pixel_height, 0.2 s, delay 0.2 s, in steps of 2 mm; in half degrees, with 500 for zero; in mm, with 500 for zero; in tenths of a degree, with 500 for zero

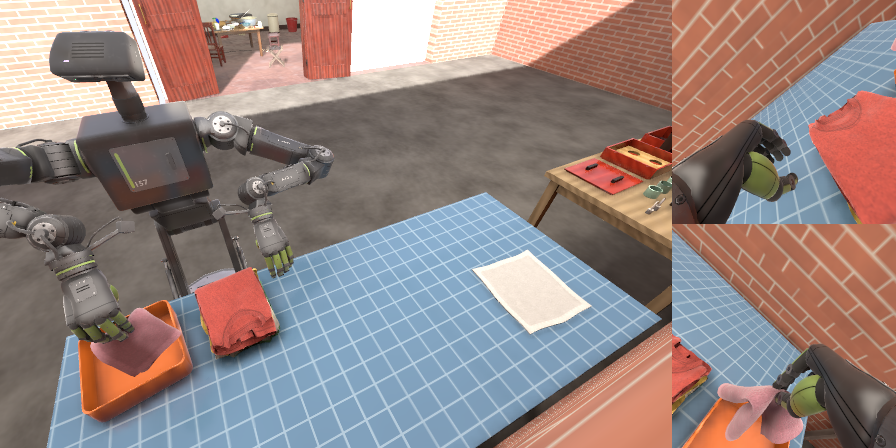R -428 578 313, 6 99 -8, 58 -10 -81, 1, tips 10 35 125, 22 48 125, 9 55 128, -13 48 122, -28 49 109. L -176 675 546, 8 99 -15, -45 17 87, 26, tips 15 -26 124, 21 -67 125, 4 -68 125, -13 -68 121, -28 -70 109. Base. Camera 1607, 0 68 74, 100 0 0

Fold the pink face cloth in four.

R118347507497503498499t508534485i496483491m497484492r500500499l500501500 L272268466500500500499t500501500i500500500m500500500r500500500 B500500500
